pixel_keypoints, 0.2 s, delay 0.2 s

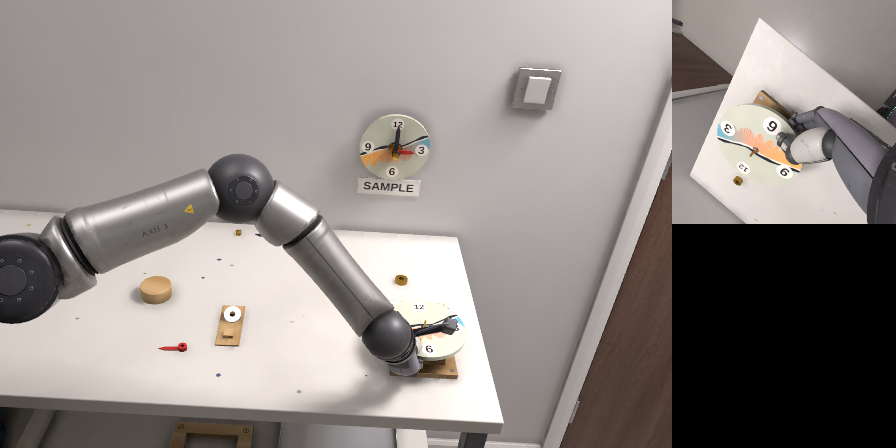R 137 198 1106, 30 -29 91, 1 95 30, 0, tips 18 50 95, 21 64 106, 5 62 106, -8 34 55. Base. Camera 830, 6 -84 -54

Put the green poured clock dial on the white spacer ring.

R564726502579666502579678501t502512491i499490499m500493498r500500500 B500500500
